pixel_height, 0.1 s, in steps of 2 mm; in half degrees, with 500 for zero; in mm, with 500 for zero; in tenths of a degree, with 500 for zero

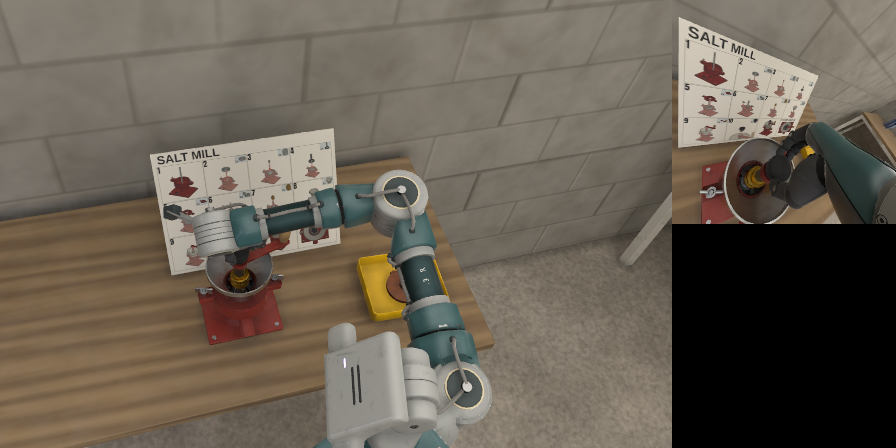R -82 1144 769, -1 100 -1, 43 1 90, 31, tips 15 22 124, 24 69 126, 6 68 125, -11 43 56, -22 41 51. Base. Camera 2153, 8 80 60, 100 -10 0

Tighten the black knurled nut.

R238250505500520499487t500501500i500500500r500500500l501500500 B500500500
